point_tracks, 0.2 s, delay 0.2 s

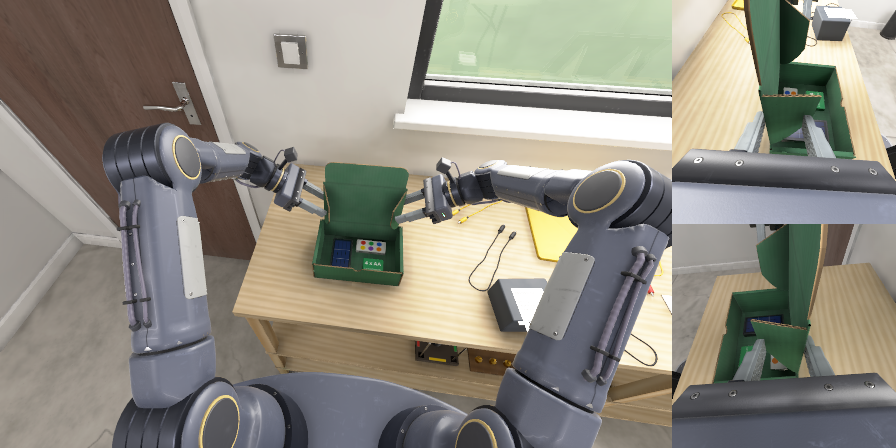R 166 -34 792, -81 28 51, 11 -78 61, 46. L -35 -52 808, 81 43 40, -11 78 -61, 46. Base. Head 6 52. Camera 766, 0 -61 -79
0: (446.2, 194.4, 0.731)
1: (399.8, 219.6, 0.772)
2: (399.5, 200.1, 0.812)
10: (281.2, 181.3, 0.760)
11: (319.8, 212.9, 0.788)
12: (323.3, 194.1, 0.828)
base: (0.000, 0.000, 0.000)
head: (0.106, 0.910)

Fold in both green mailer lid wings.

0: (437.5, 189.7, 0.743)
1: (392.2, 208.7, 0.796)
2: (392.2, 201.8, 0.811)
10: (290.1, 178.0, 0.768)
11: (328.9, 204.1, 0.807)
12: (330.3, 196.1, 0.824)
head: (0.104, 0.910)
